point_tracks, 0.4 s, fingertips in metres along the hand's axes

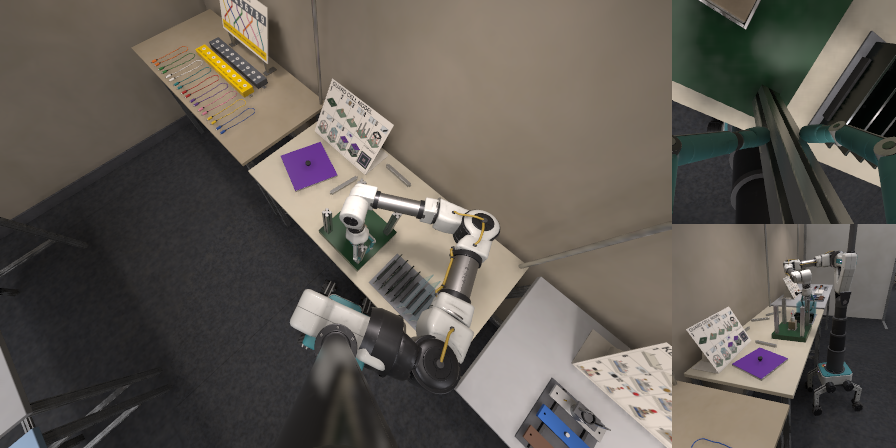R 101 119 996, 15 54 83, 67 56 -49, 30, tips 0 -20 198, 18 12 201, -19 11 202. Base. Head 24 69. Camera 1994, 0 -36 -93
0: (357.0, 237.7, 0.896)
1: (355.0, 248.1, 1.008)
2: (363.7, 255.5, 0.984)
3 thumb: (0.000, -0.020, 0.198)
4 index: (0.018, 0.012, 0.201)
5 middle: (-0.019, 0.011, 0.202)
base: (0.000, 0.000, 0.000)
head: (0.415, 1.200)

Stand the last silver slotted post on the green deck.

0: (357.2, 237.8, 0.897)
1: (356.2, 249.1, 1.005)
2: (362.6, 254.6, 0.987)
3 thumb: (0.000, -0.021, 0.198)
4 index: (0.018, 0.012, 0.202)
5 middle: (-0.019, 0.012, 0.203)
